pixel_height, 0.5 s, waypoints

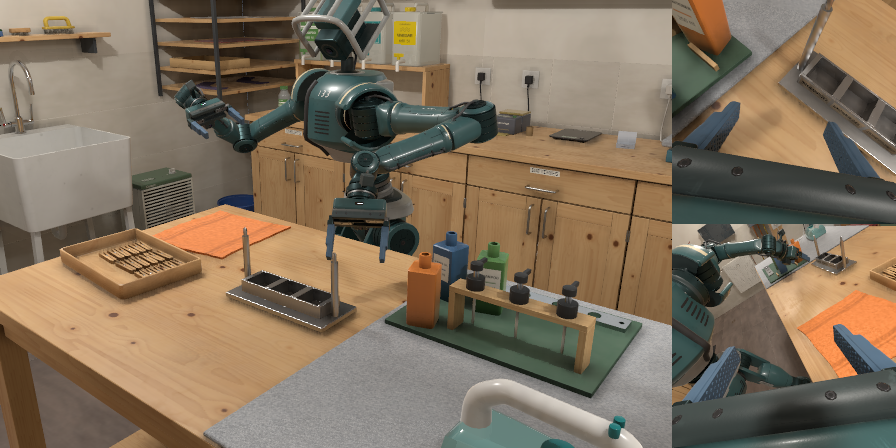R -329 334 1792, 63 32 -70, -77 22 -60, 110. L 36 488 1188, -11 71 -70, -99 0 16, 98. Base. Camera 565, 0 33 94, 100 1 0

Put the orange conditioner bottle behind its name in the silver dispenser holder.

R223126231500500500500 L355254077 B508492513
